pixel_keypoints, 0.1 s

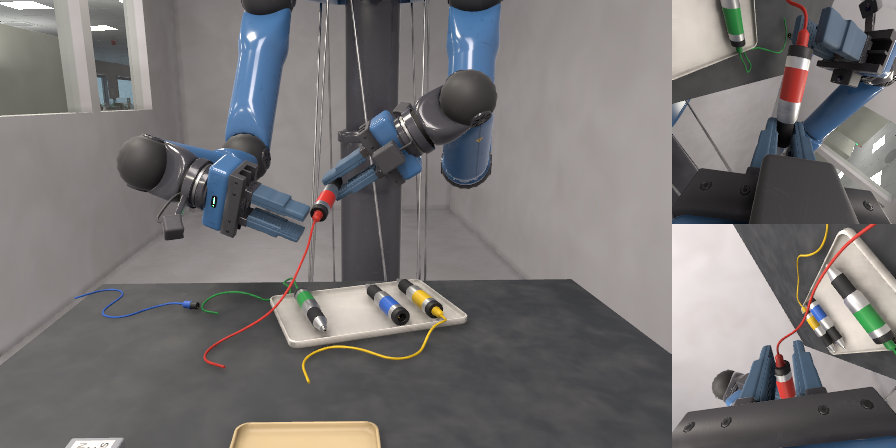R -54 -3 671, 93 36 -8, -26 79 56, 24. L 1 -60 757, -80 49 35, -59 -75 -29, 19. Camera 1158, -1 -97 -24

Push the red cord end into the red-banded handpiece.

R352458504433497504427531508 L563374501494435503502450496
